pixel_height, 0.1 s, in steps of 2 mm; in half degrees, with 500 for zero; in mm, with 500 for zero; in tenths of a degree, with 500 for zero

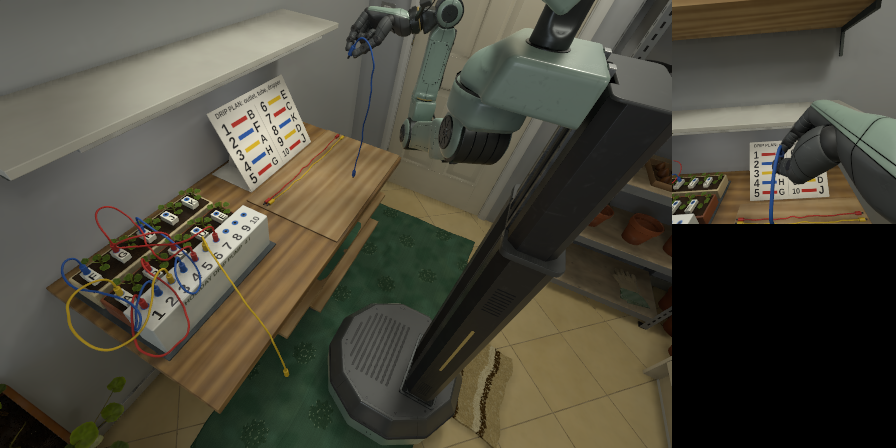R 77 310 991, -64 69 -32, -65 -28 71, 1, tips 20 41 148, 22 69 150, 8 54 76, -13 51 68. Base. Camera 1613, 6 72 69, 100 -9 0

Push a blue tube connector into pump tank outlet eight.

R353047652500500500499t501512497i502488496m500500500r500499500 B500500500
